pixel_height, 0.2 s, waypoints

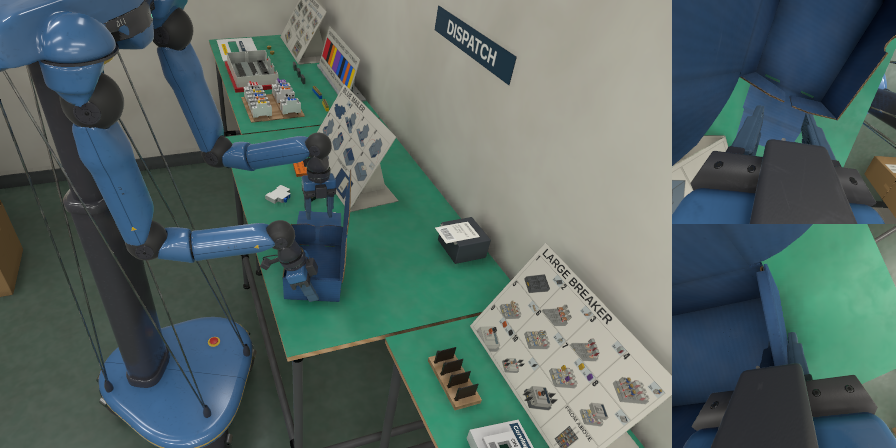R -25 1051 999, 38 93 -1, -4 0 -100, 14. L -16 966 1255, 3 100 -9, -98 1 -21, 55. Base. Camera 1076, 2 63 78, 100 -4 0

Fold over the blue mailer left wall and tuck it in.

R312293022500500497495 L319208110498465498460 B500500500
